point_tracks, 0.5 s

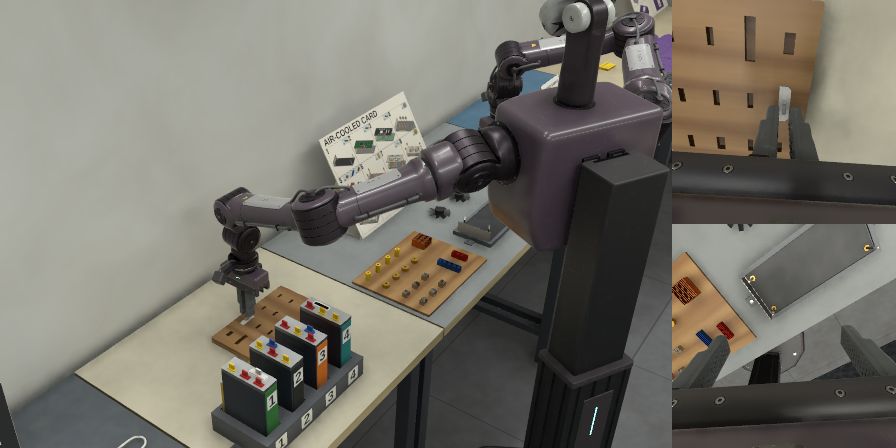R 428 -174 2120, 0 85 53, 91 -23 36, 110. L -209 201 1883, 0 85 53, -80 -31 51, 10. Base. Camera 1221, 0 -85 -53
0: (501.3, 116.0, 2.057)
1: (475.7, 162.4, 2.097)
2: (516.5, 152.8, 2.144)
10: (243.0, 266.5, 1.819)
11: (241.6, 305.9, 1.890)
12: (251.0, 310.6, 1.875)
base: (0.000, 0.000, 0.000)

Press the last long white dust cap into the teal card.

0: (501.3, 116.1, 2.057)
1: (475.7, 162.5, 2.097)
2: (516.5, 152.8, 2.144)
10: (243.6, 272.1, 1.828)
11: (243.4, 312.0, 1.897)
12: (249.8, 315.1, 1.887)
